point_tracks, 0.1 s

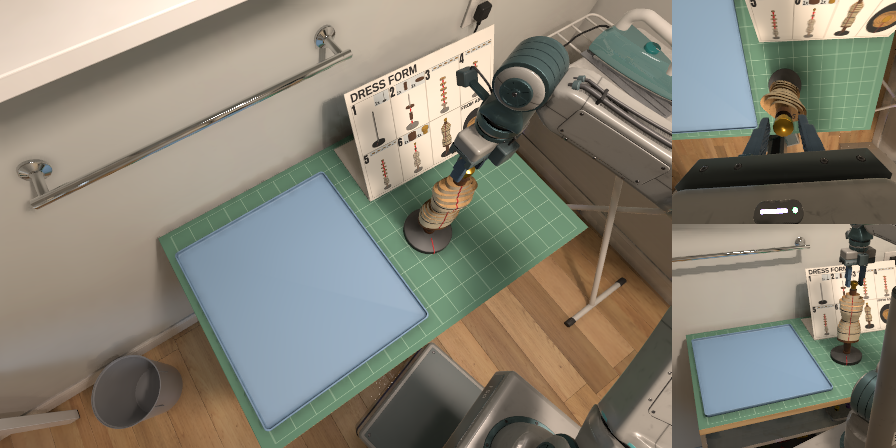R 238 -101 671, -2 39 92, 83 -51 23, 39. Camera 893, 1 -38 -92
0: (493.7, 125.9, 0.560)
1: (453.9, 175.2, 0.664)
2: (478.3, 159.8, 0.677)

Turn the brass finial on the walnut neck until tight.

0: (494.0, 125.4, 0.559)
1: (462.3, 169.7, 0.668)
2: (470.5, 164.5, 0.672)
